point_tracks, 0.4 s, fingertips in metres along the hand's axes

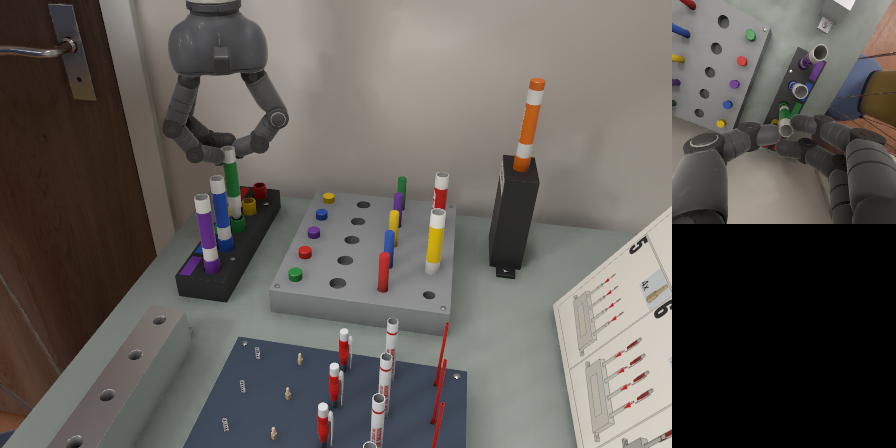R -136 -89 708, 0 84 54, -99 9 -14, 1, tips 0 -15 159, 15 16 162, -15 1 155. Camera 418, -1 -84 -55
0: (219.0, 60.2, 0.644)
1: (237.4, 153.4, 0.709)
2: (220.9, 154.5, 0.706)
3 thumb: (0.000, -0.015, 0.159)
4 index: (0.015, 0.016, 0.162)
5 middle: (-0.015, 0.001, 0.155)

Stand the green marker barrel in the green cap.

0: (221.4, 66.4, 0.649)
1: (238.2, 158.8, 0.714)
2: (222.5, 159.7, 0.711)
3 thumb: (0.000, -0.005, 0.154)
4 index: (0.015, -0.001, 0.152)
